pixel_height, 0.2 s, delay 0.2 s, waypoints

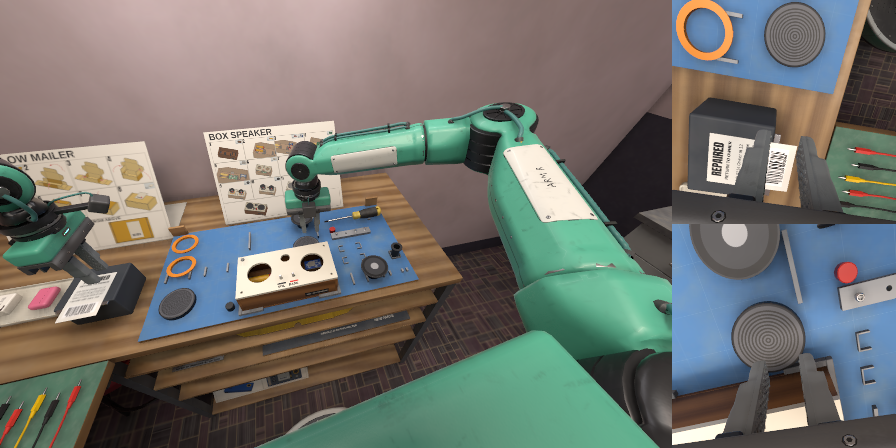R -72 474 474, -1 100 1, 99 1 17, 25. L -476 393 268, 0 100 -1, 24 -1 -97, 22. Base. Camera 574, 0 70 72, 100 0 0

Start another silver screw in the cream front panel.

R333225066499441499500 L094271181501500501500 B500500500
